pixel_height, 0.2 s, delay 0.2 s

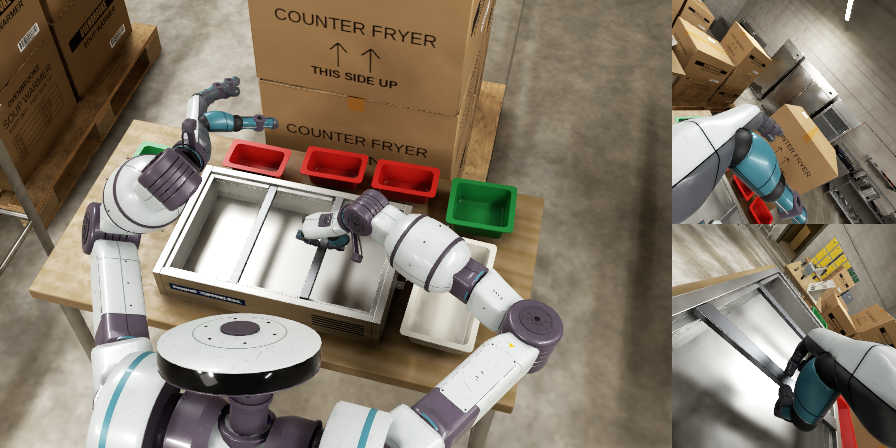R -53 1584 1186, 7 96 28, -96 -1 28, 5, tips 24 42 133, 26 79 135, 9 56 78. L -180 1027 1104, 81 20 54, 57 -8 -82, 119, tips 21 13 152, 30 -130 154, 6 -130 154. Base. Camera 1678, -1 78 62, 100 2 0

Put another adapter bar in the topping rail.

R323244090501500500495t501506497i501494498m500500501 L249103651 B500500500
